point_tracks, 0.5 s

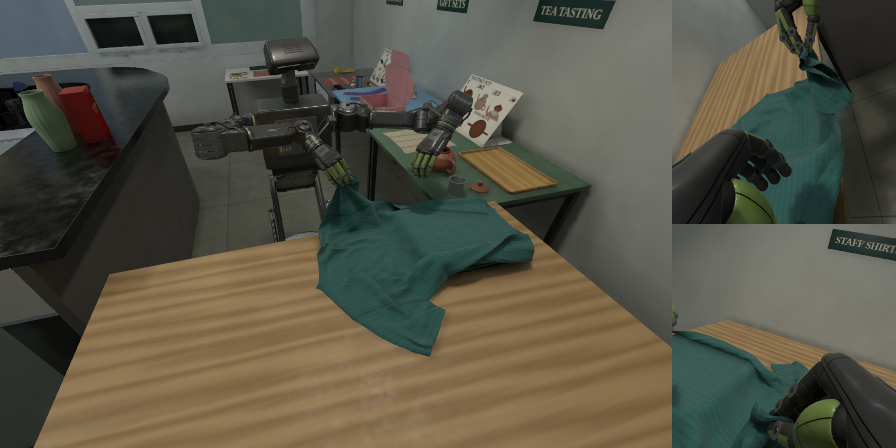R 40 -148 980, 58 73 37, 27 25 -93, 0, tips 15 39 125, 20 51 126, 4 50 126, -12 47 122, -28 48 109. L 292 -181 1005, 3 78 62, 78 -41 47, 46, tips 15 -16 124, 21 -77 125, 4 -77 125, -12 -77 122, -28 -79 109. Base. Camera 1488, -3 -78 -63
0: (325.6, 147.5, 0.936)
1: (346.5, 177.2, 0.989)
2: (348.3, 177.9, 0.971)
3: (0.015, 0.039, 0.125)
4: (0.020, 0.051, 0.126)
5: (0.004, 0.050, 0.126)
6: (-0.012, 0.047, 0.122)
7: (-0.028, 0.048, 0.109)
10: (428.1, 134.1, 0.930)
11: (428.5, 165.7, 1.021)
12: (415.9, 172.0, 0.990)
13: (0.015, -0.016, 0.124)
14: (0.021, -0.077, 0.125)
15: (0.004, -0.077, 0.125)
16: (-0.012, -0.077, 0.122)
17: (-0.028, -0.079, 0.109)
base: (0.000, 0.000, 0.000)

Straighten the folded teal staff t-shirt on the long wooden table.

0: (331.8, 150.7, 0.895)
1: (352.4, 182.8, 0.945)
2: (353.2, 184.3, 0.926)
3: (0.017, 0.060, 0.117)
4: (0.020, 0.038, 0.121)
5: (0.004, 0.044, 0.123)
6: (-0.012, 0.048, 0.122)
7: (-0.027, 0.049, 0.109)
10: (428.1, 134.1, 0.930)
11: (428.5, 165.7, 1.020)
12: (415.9, 172.0, 0.989)
13: (0.015, -0.017, 0.124)
